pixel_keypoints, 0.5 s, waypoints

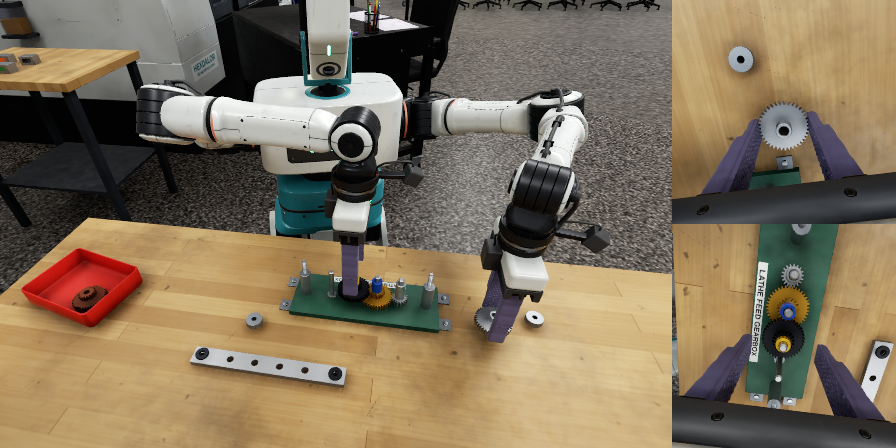R 32 82 681, 2 79 61, -17 61 -78, 76. L 263 158 640, 2 79 62, -17 61 -77, 55. Base. Camera 568, -2 -79 -61

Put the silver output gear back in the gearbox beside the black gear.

R468527400477587401468635423 L627474439615590450612547442 B500500500
